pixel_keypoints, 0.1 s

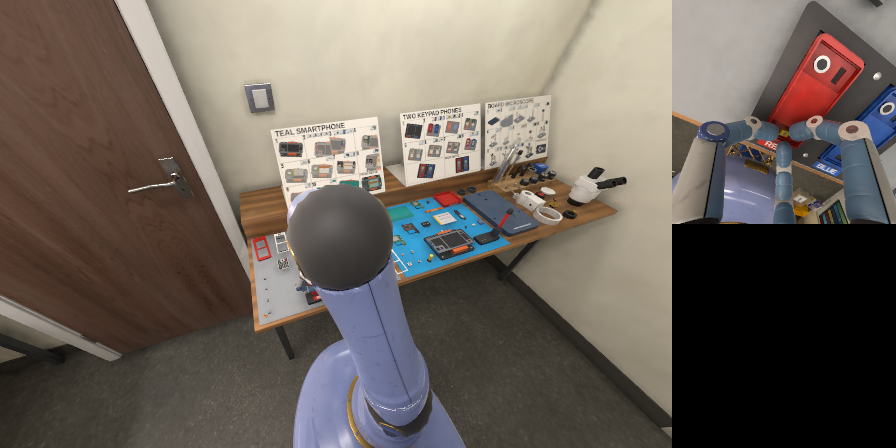R -57 203 702, 0 72 69, 94 -22 24, 14, tips 0 -15 133, 14 7 132, -13 7 132. Base. Camera 648, 0 -72 -69

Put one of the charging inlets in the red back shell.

R479561500475598498487591502t500500500i500501500m499500500
